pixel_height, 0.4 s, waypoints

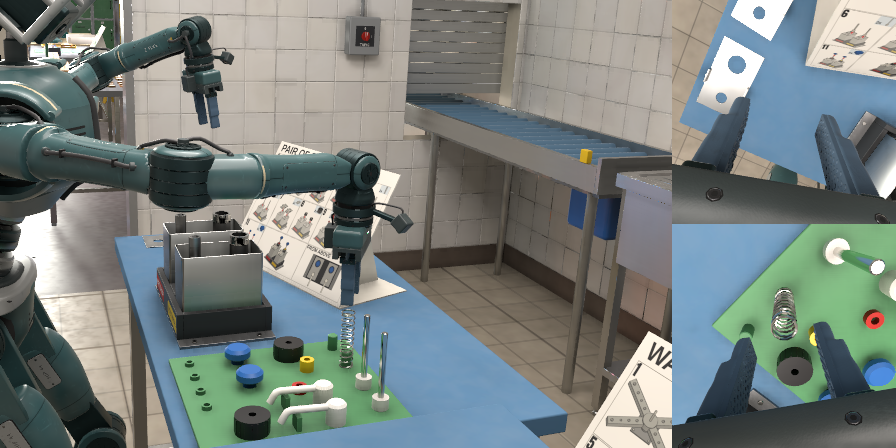R 44 479 1245, 0 100 0, -18 0 -98, 46. L -287 306 1874, 14 99 8, 57 -1 -82, 53. Base. Camera 623, 1 28 96, 100 -4 0

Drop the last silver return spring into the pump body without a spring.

R348313104500500500500 L208120317 B500500500
